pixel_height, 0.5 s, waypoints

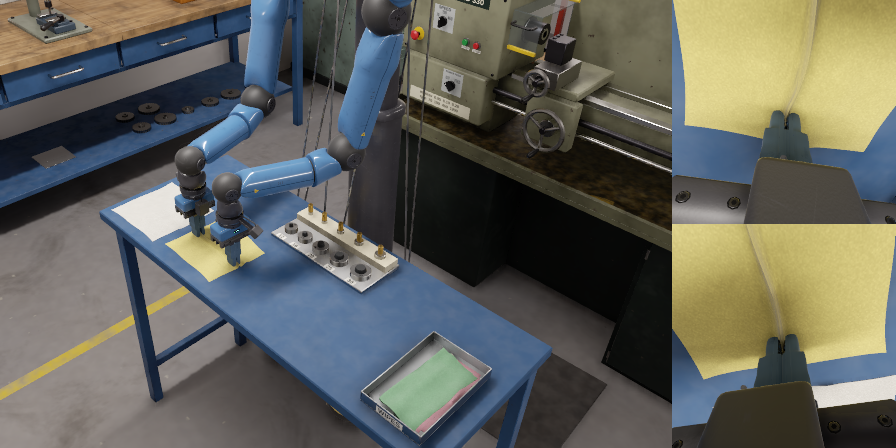R -349 1126 1480, 0 100 0, -73 0 -68, 4. L -237 1126 1358, 0 100 0, 73 0 68, 2. Base. Camera 1141, 2 59 80, 100 -3 0

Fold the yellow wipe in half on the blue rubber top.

R195222041500500500496 L231251042500500500498 B500500500
